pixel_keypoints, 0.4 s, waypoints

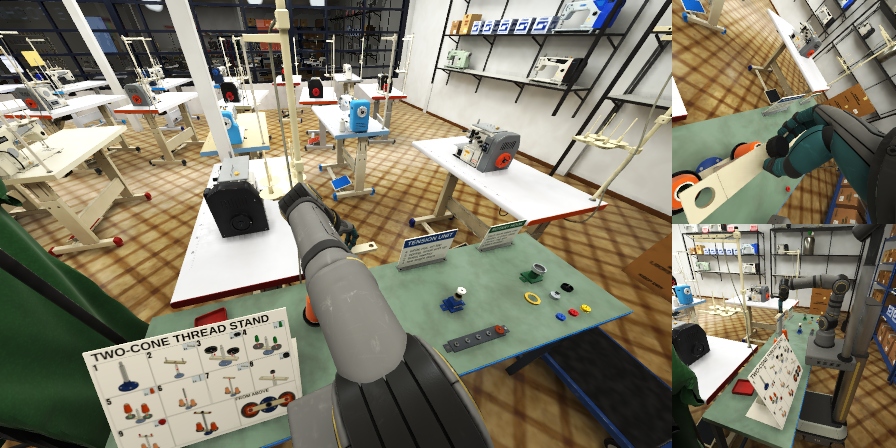R 11 64 577, 0 78 63, 77 -40 50, 36, tips 13 16 104, 18 65 105, 3 64 105. Base. Camera 774, 0 -77 -64

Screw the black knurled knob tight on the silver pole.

R505477493506548477502521513t500499500i500499500m500500500 B501500500
